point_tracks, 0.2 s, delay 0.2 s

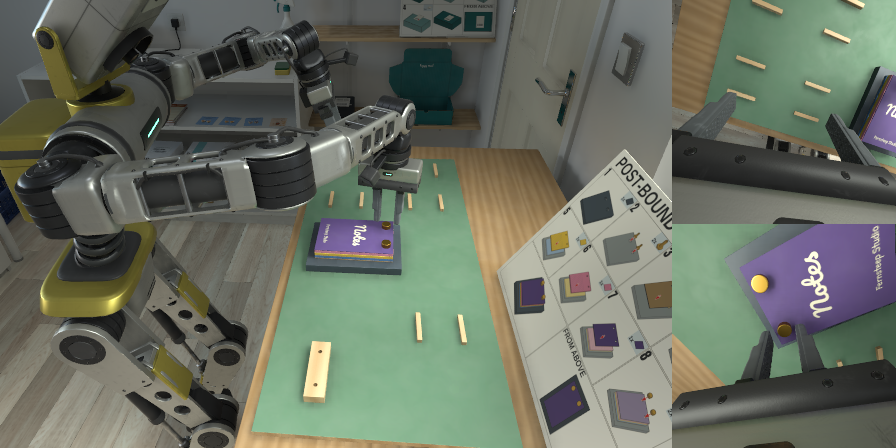R 101 -16 948, 1 81 58, -96 -16 25, 29. L 3 -214 1087, 36 75 56, 3 58 -81, 110. Base. Camera 615, -2 -81 -58
0: (389.9, 160.4, 0.878)
1: (398.6, 216.6, 0.942)
2: (374.4, 212.6, 0.954)
10: (316.1, 79.6, 1.020)
11: (337.4, 141.2, 1.034)
12: (335.3, 116.6, 1.139)
base: (0.000, 0.000, 0.000)

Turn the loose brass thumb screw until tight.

0: (381.6, 130.3, 0.830)
1: (403.5, 190.4, 0.896)
2: (356.2, 193.4, 0.890)
10: (316.0, 79.5, 1.020)
11: (337.3, 141.1, 1.034)
12: (335.3, 116.6, 1.139)
